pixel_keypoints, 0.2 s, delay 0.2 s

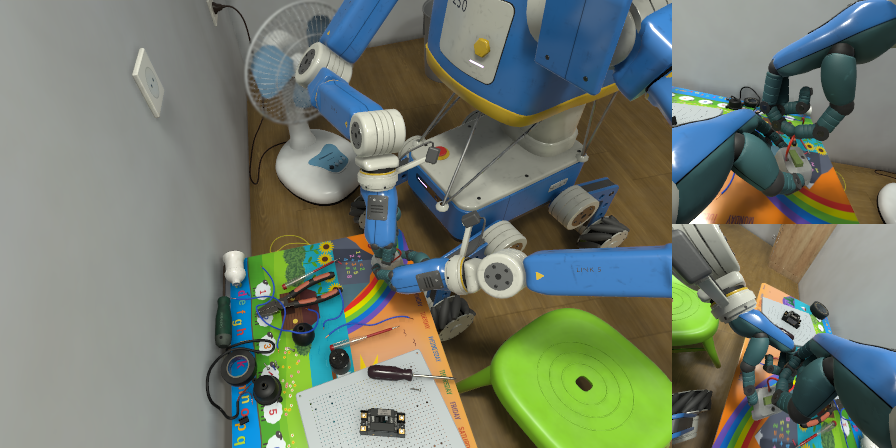R 102 47 780, 25 52 82, -25 85 -46, 0, tips 18 40 107, 19 51 109, 6 45 63. L 103 72 815, -32 -18 93, 88 -42 22, 26, tips 15 -18 124, 15 -73 125, 6 -45 63. Base. Camera 950, -11 -62 -77

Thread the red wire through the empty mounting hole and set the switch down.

R542485502t500505497i501495497m500500500 L584583500560550498545560502t501488498i501511498m500500500 B500500500
